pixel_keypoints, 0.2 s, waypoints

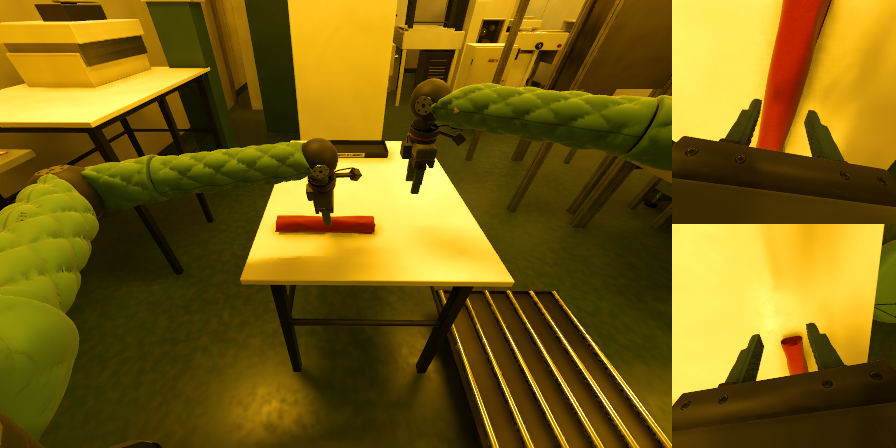R 209 -112 704, 0 77 64, -1 64 -77, 54. L -23 -33 749, 7 54 84, 0 84 -55, 55. Base. Camera 534, 0 -76 -64

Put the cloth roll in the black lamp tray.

R584374500 L487447522492505516492470522 B500500500
